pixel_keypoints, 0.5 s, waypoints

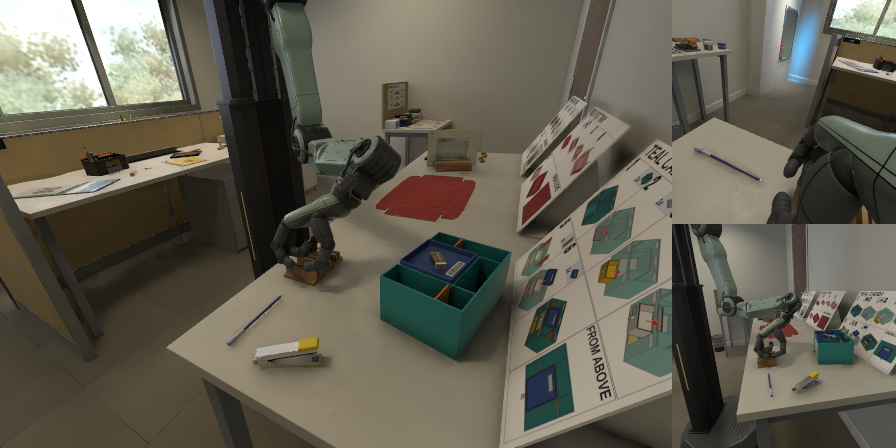R -73 93 605, -13 99 3, -91 -13 40, 10, tips 22 35 129, 23 77 130, 8 52 90, -13 49 79. Base. Camera 1154, -7 -91 -41

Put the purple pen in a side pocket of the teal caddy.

R464486503459575510449571509t500500500i500500500m500500500r500500499 B500500501
